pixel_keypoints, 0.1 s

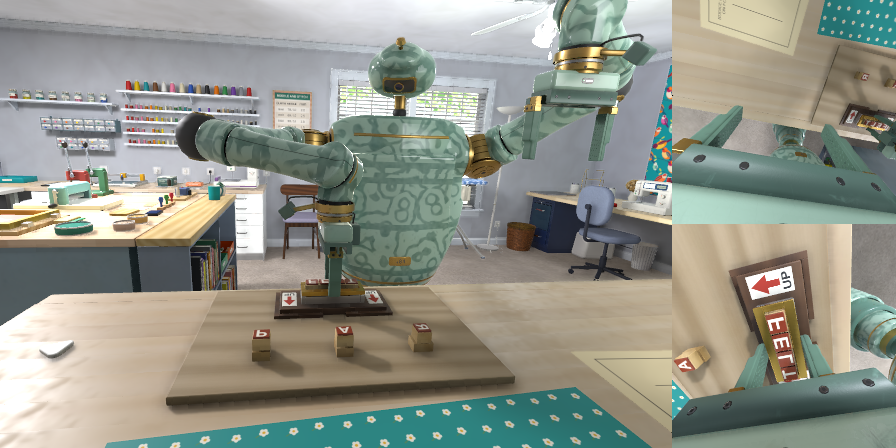R -7 109 634, -3 98 22, -14 -22 96, 46. L 372 -117 564, -3 97 22, -99 0 -12, 110. Base. Camera 301, 3 -98 -22

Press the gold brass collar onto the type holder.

R497500504497604511493585495 L738276499 B500500500
